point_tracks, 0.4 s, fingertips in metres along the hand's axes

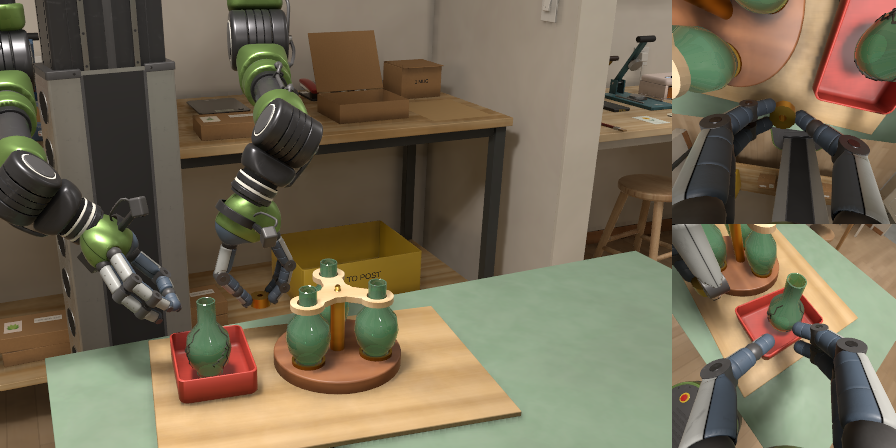R -229 107 1028, 69 71 -12, -26 9 -96, 20, tips 0 -19 145, 12 18 147, -12 18 147. L -110 99 1102, 9 92 38, -92 23 -32, 20, tips 0 19 144, 12 -17 146, -12 -19 146. Base. Camera 561, 1 -94 -35
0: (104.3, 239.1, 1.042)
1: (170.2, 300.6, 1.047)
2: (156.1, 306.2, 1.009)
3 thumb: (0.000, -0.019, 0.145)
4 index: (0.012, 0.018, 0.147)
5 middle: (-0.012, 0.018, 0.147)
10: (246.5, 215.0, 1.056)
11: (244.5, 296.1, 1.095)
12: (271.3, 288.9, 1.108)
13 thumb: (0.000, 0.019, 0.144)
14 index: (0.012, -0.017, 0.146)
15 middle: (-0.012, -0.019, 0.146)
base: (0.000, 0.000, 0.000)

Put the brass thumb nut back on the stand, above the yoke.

0: (104.4, 239.2, 1.042)
1: (170.2, 300.8, 1.047)
2: (156.1, 306.4, 1.009)
10: (248.0, 205.5, 1.049)
11: (250.9, 286.0, 1.091)
12: (267.7, 281.1, 1.100)
13 thumb: (0.000, 0.012, 0.142)
14 index: (0.012, -0.012, 0.144)
15 middle: (-0.012, -0.013, 0.144)
